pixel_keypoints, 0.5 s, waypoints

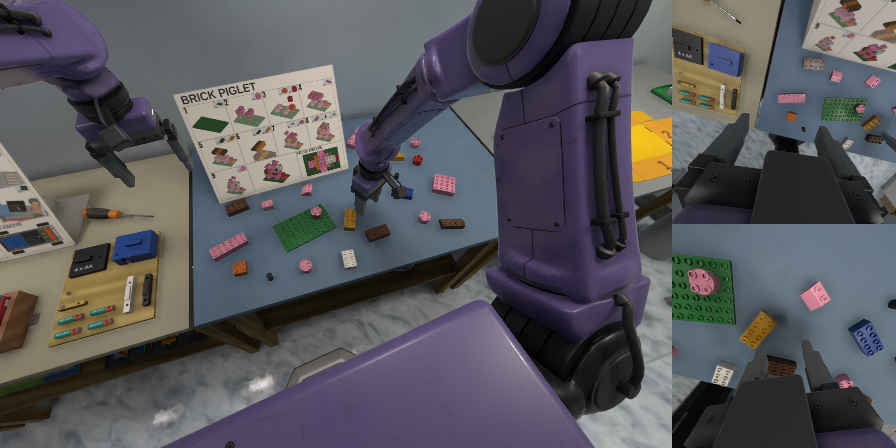R 84 -56 709, 0 53 85, 68 -62 40, 50. L -330 -101 486, 0 54 84, 92 -32 21, 94. Base. Camera 637, 0 -54 -84

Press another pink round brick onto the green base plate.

R603434520586492513591464522 L277332499 B500500500
